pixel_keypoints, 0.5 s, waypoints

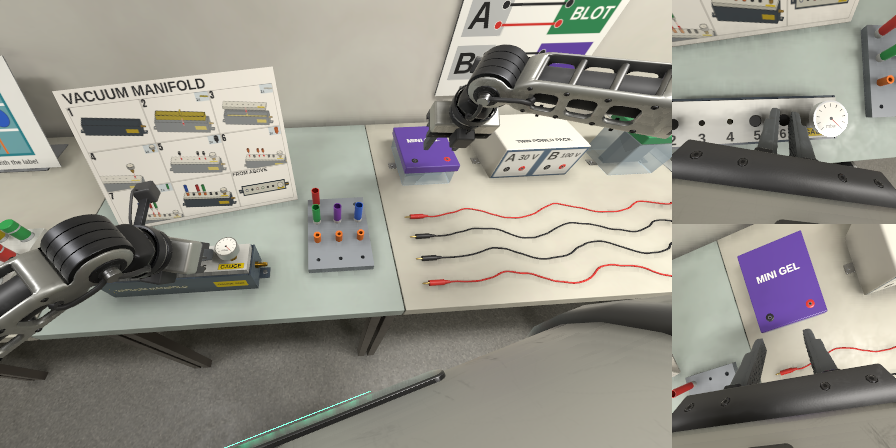R 227 -172 584, 2 15 99, 100 3 -2, 50. L -249 54 501, 8 13 99, 98 14 -10, 13. Base. Head -18 54. Camera 537, 0 -59 -81

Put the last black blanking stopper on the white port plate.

R629333500 L325547543374548535365546532 B500500500
